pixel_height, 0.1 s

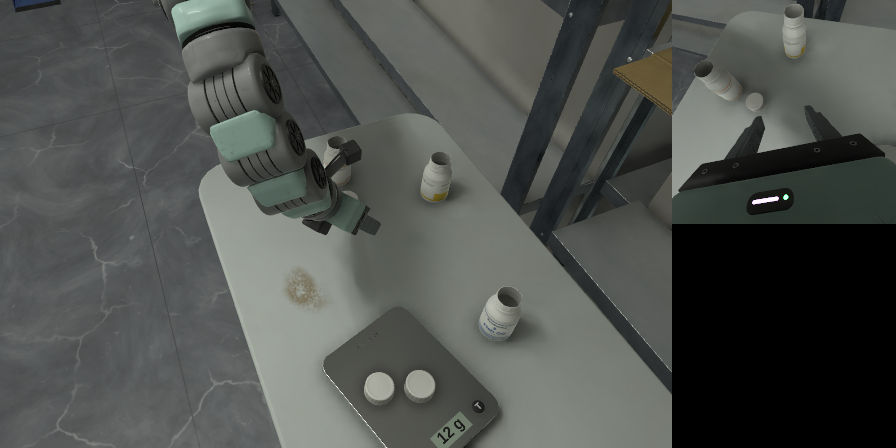R 29 680 566, 35 82 46, 81 -2 -59, 70. Base. Camera 759, 0 78 63, 100 0 0

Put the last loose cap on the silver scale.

R350203077501481501500 B500500500
